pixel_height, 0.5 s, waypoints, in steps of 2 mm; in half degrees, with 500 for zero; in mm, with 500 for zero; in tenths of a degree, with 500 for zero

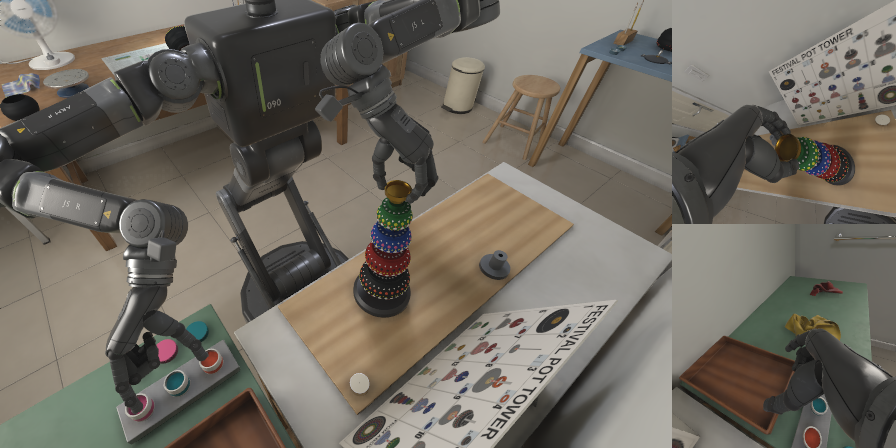R -245 518 185, 46 77 -44, -71 2 -71, 58, tips 15 -3 124, 15 97 125, 6 44 74, -10 41 66, -21 39 59. L 105 397 457, 0 100 1, -88 0 48, 40, tips 16 -19 124, 24 -73 125, 6 -74 125, -10 -43 56, -22 -42 51. Base. Camera 1515, 0 73 68, 100 1 0

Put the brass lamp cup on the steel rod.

R168376499500500500501t500500500i500500500m500500500r500500500l500500500 L397187559501612501485t498488498i499506499m501505499r500500500l501501500 B500500500
